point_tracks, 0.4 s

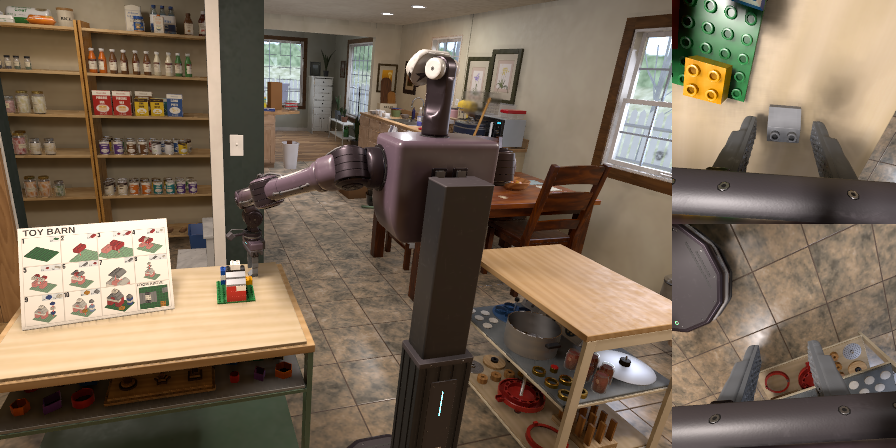R 309 79 1833, -5 94 33, 2 -33 94, 44. L -320 168 1713, -6 94 33, -44 -32 84, 50. Base. Camera 789, 5 -94 -33
0: (413.5, 214.4, 1.793)
1: (411.3, 245.1, 1.803)
2: (409.2, 239.3, 1.862)
10: (251.5, 237.8, 1.673)
11: (249.1, 263.2, 1.742)
12: (254.4, 270.6, 1.683)
base: (0.000, 0.000, 0.000)

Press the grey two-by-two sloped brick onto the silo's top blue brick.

0: (413.4, 214.5, 1.793)
1: (411.2, 245.1, 1.803)
2: (409.1, 239.4, 1.863)
10: (251.2, 241.1, 1.678)
11: (250.4, 268.5, 1.730)
12: (252.7, 271.7, 1.704)
